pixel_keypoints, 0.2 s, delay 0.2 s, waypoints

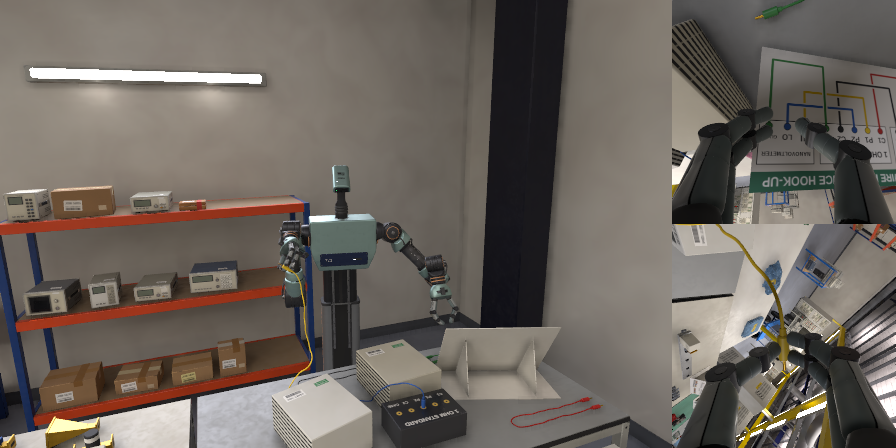R -171 147 1394, 2 54 -84, 63 -66 -41, 6, tips 0 -12 144, 12 11 145, -12 11 146. L 447 392 1626, 14 97 -21, 99 -13 9, 24, tips 0 21 145, 12 -20 147, -12 -20 147. Base. Camera 939, -2 -98 -19

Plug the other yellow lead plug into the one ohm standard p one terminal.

R449501493448523484452519490t500521489i500481491m500483492 L602598500612641500604643500t500501500i500499500m500499500 B500500500
